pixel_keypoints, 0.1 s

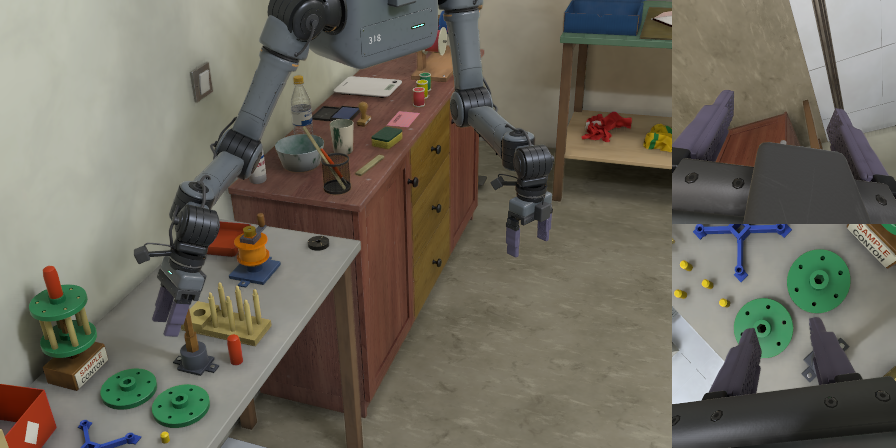R -331 193 1573, -33 91 24, -54 -39 75, 49. L 449 43 1880, 7 87 49, -79 35 -50, 94. Base. Camera 1092, -7 -87 -49

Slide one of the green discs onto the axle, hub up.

R354598489341694488329667489 L692458500 B500500500
